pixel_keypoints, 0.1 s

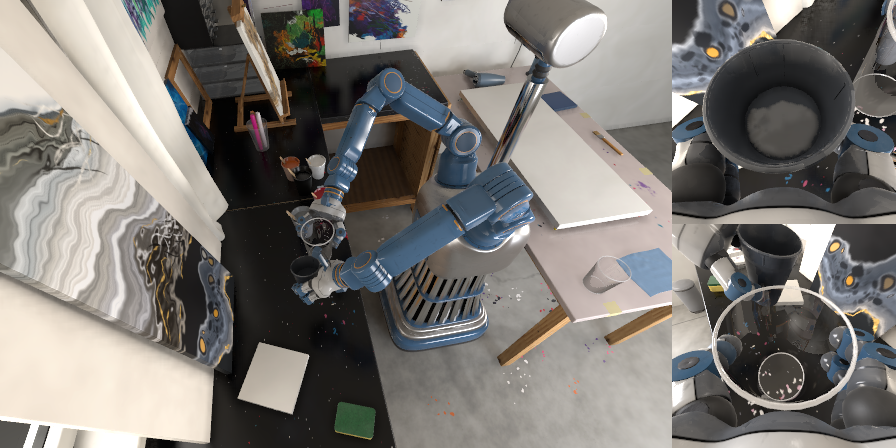R -49 35 972, -31 93 -19, -93 -27 24, 81, tips 0 -52 116, 15 52 117, -15 50 117. L -66 151 882, -67 22 71, 50 -58 65, 53, tips 0 38 116, 15 -39 118, -15 -36 117. Camera 972, -3 -61 -79

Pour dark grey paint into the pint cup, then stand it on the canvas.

R495474498495537500469524496t500503500i499497500m500497500 L514582462491582466477602475t500493498i500507499m500506499
